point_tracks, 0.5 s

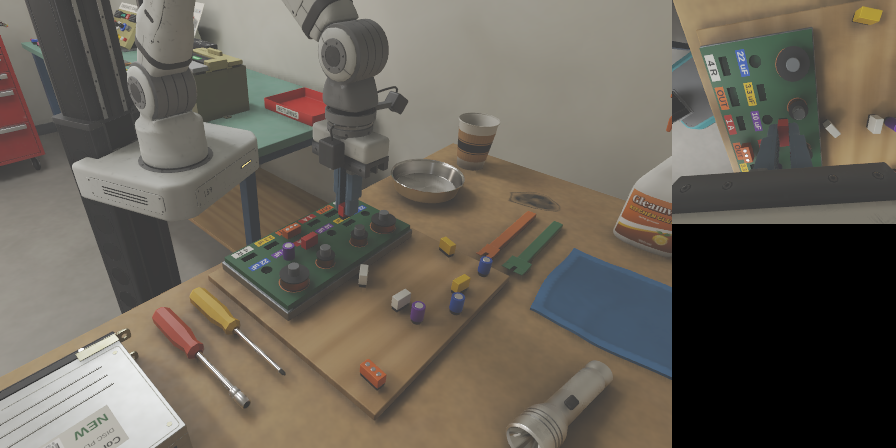R 17 -31 665, -2 83 55, 68 42 -61, 11. Camera 443, 2 -83 -55
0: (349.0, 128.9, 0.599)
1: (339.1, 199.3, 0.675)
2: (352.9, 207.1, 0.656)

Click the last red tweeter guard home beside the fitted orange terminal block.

0: (312.2, 134.9, 0.650)
1: (308.5, 201.0, 0.722)
2: (317.0, 205.5, 0.711)
